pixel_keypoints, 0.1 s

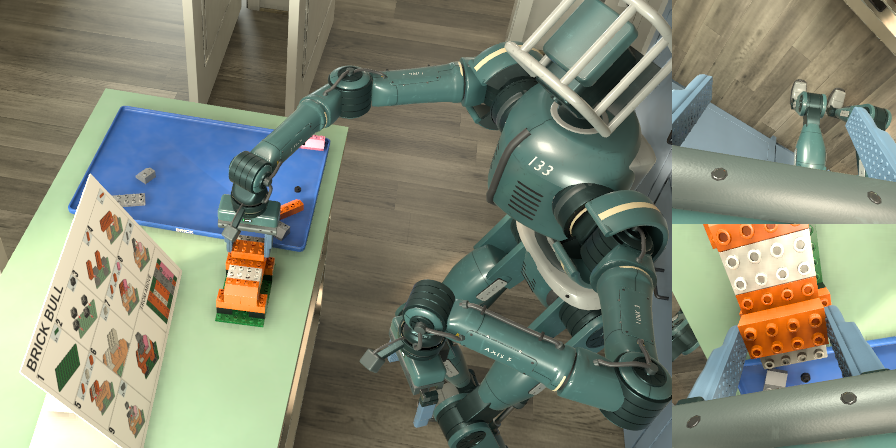R -171 46 1610, -9 66 75, -99 -14 0, 63. L 113 255 1292, -8 67 74, -29 -72 63, 110. Base. Camera 1335, 8 -67 -74

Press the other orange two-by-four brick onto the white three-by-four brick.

R413480507430545507395537507 L581677500556691500584795500 B500500500
